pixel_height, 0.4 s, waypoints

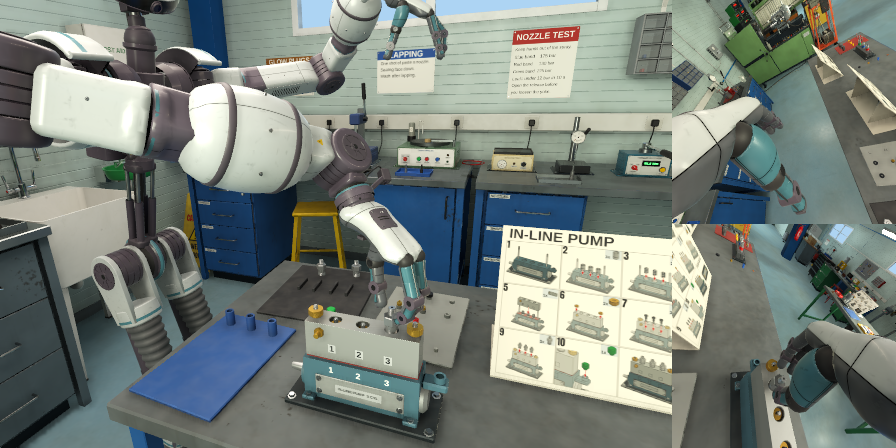R 83 332 577, -1 100 -1, 56 0 -83, 34, tips 22 31 153, 33 85 155, 9 85 154. L 217 -92 1191, -1 100 0, -99 -1 10, 119, tips 21 14 152, 30 -130 154, 6 -130 154. Base. Camera 540, -1 32 95, 100 3 0

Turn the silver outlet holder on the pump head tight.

R392304207501413499501t500500500i500500500m500501500 L414052631500500500500 B500500500
